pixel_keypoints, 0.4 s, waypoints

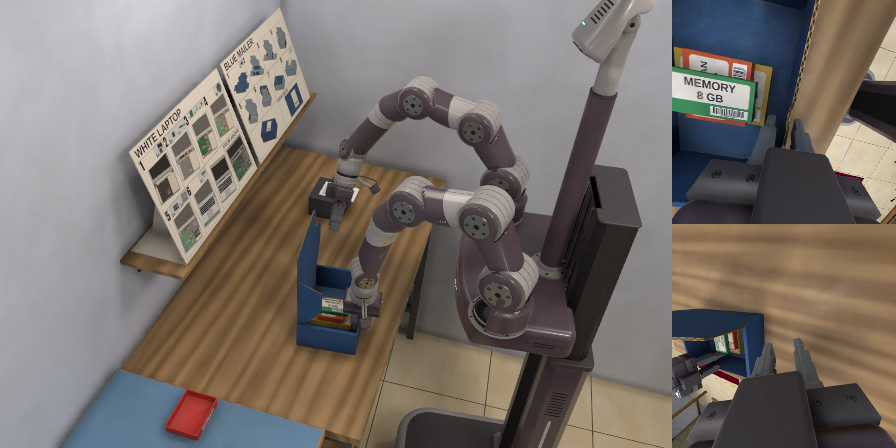R -5 1 1977, -23 92 30, -5 -32 94, 28. L 67 264 1826, -1 67 75, 99 13 -11, 24. Base. Camera 2174, 4 -78 -62

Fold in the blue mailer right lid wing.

R487437507475498503477493503 L526608500532649500516645500 B500500500
